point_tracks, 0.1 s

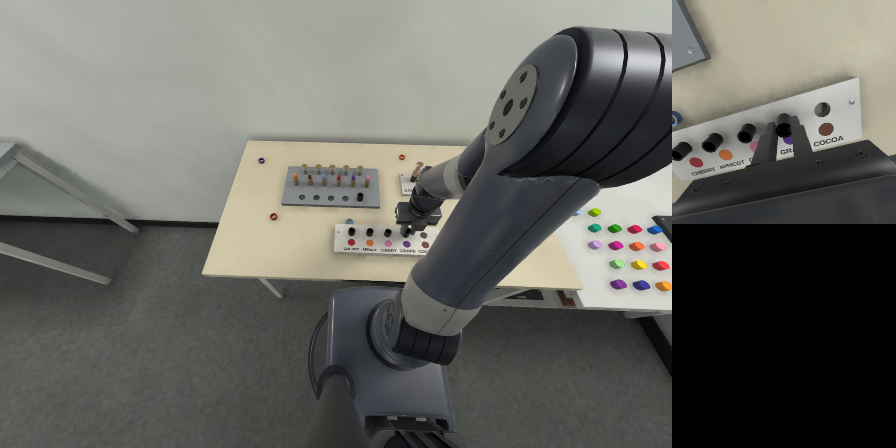R 224 20 698, 0 50 87, 100 3 -2, 21. Base. Camera 664, 0 -50 -87
0: (419.1, 208.0, 0.594)
1: (400.2, 229.2, 0.699)
2: (413.3, 229.7, 0.698)
base: (0.000, 0.000, 0.000)

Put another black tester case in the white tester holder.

0: (417.9, 209.8, 0.602)
1: (402.7, 230.7, 0.706)
2: (409.1, 230.9, 0.706)
